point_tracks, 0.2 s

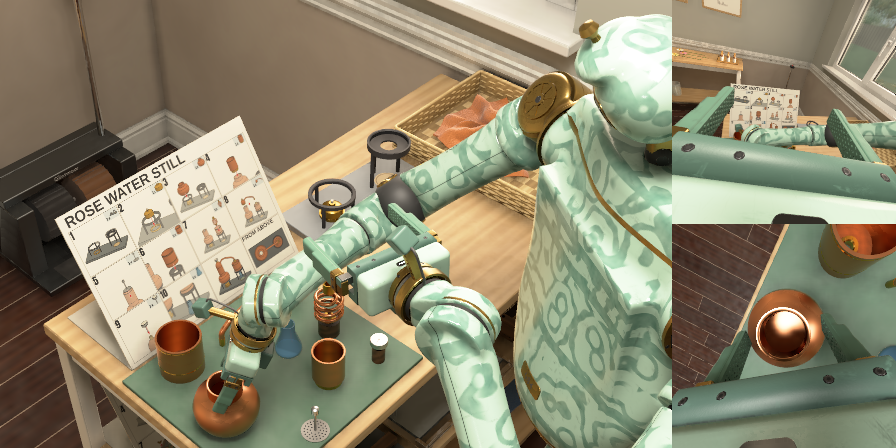R -180 258 1590, -38 69 61, 5 -65 76, 83. L 23 9 1190, -51 -50 70, 86 -35 38, 110. Base. Camera 1319, 0 -76 -65
0: (247.9, 336.4, 1.516)
1: (219.3, 407.7, 1.550)
2: (227.9, 358.7, 1.629)
10: (410.0, 284.3, 1.106)
11: (398.4, 212.2, 1.215)
12: (307.2, 249.6, 1.165)
base: (0.000, 0.000, 0.000)

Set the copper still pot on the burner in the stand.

0: (247.6, 336.8, 1.516)
1: (220.7, 398.2, 1.566)
2: (226.0, 368.2, 1.614)
10: (410.0, 284.4, 1.106)
11: (398.4, 212.3, 1.215)
12: (307.2, 249.7, 1.165)
